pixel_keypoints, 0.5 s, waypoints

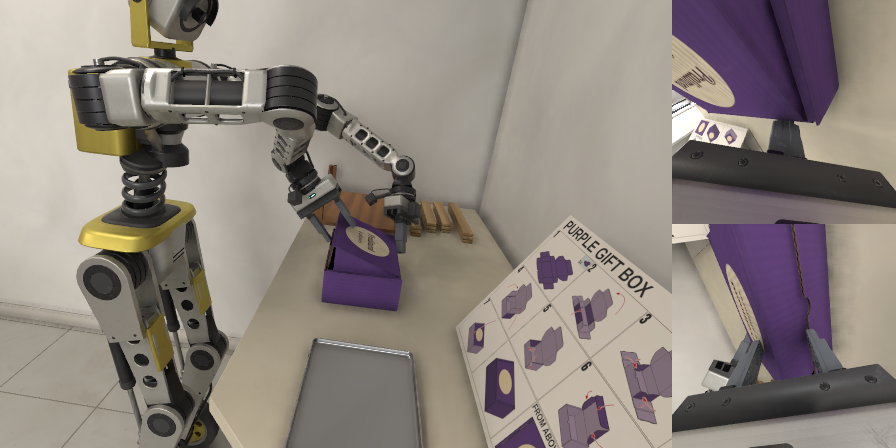R 7 13 997, 56 79 25, -83 50 25, 58. L 160 60 1040, -7 96 -25, 55 25 80, 0. Base. Camera 1311, 10 -93 -35

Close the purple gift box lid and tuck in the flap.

R470462510510513511479537512 L565466500565536500561533500 B500500500
